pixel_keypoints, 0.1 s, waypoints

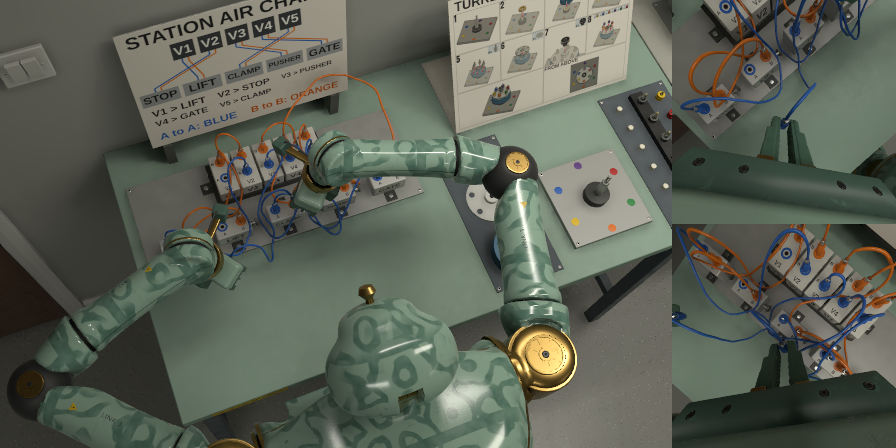R -71 -48 1463, -35 28 89, 28 -88 39, 12. L -201 76 1422, 15 12 98, 84 51 -19, 12. Base. Camera 1461, 3 -39 -92

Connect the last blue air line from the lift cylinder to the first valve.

R464422509433448507437436504 L362542513390535513381527511 B500500500
